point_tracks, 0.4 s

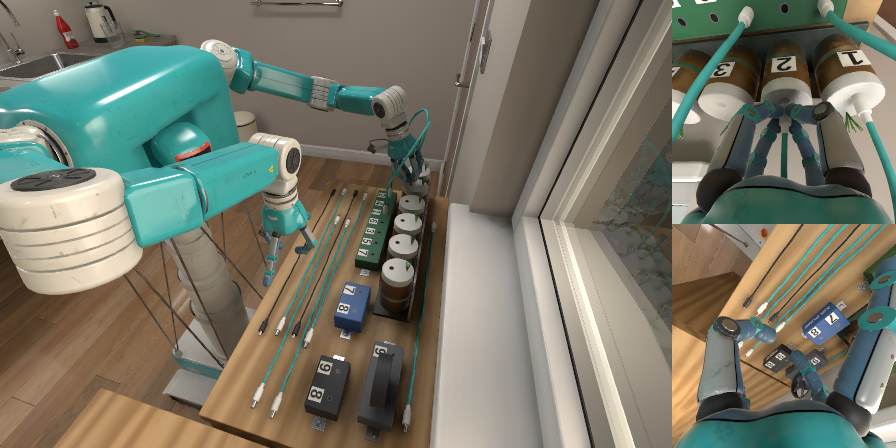R -93 53 672, 3 75 66, 94 20 -26, 26, tips 0 -20 111, 96 0 108, 0 19 111, -93 0 111. L 213 -132 938, 37 79 49, -33 -39 86, 7, tips 0 11 121, 10 0 122, 0 -9 122, -11 0 122. Base. Camera 672, -4 -75 -66
0: (280.8, 202.2, 0.593)
1: (278.6, 246.7, 0.678)
2: (299.1, 251.8, 0.666)
3: (0.000, -0.020, 0.111)
4: (0.096, 0.000, 0.108)
5: (0.000, 0.019, 0.111)
6: (-0.093, 0.000, 0.111)
10: (398.9, 137.1, 0.879)
11: (408.2, 174.9, 0.949)
12: (413.3, 177.4, 0.926)
13: (0.000, 0.011, 0.121)
14: (0.010, 0.000, 0.122)
15: (0.000, -0.009, 0.122)
16: (-0.011, 0.000, 0.122)
base: (0.000, 0.000, 0.000)

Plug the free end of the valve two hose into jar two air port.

0: (280.9, 202.1, 0.593)
1: (278.7, 246.7, 0.678)
2: (299.3, 251.7, 0.666)
5: (0.000, 0.020, 0.111)
6: (-0.096, 0.000, 0.108)
10: (398.3, 144.7, 0.893)
11: (407.9, 181.7, 0.961)
12: (411.5, 183.7, 0.944)
13: (0.000, -0.007, 0.109)
14: (-0.017, 0.002, 0.101)
15: (-0.001, 0.016, 0.102)
16: (0.016, 0.002, 0.102)
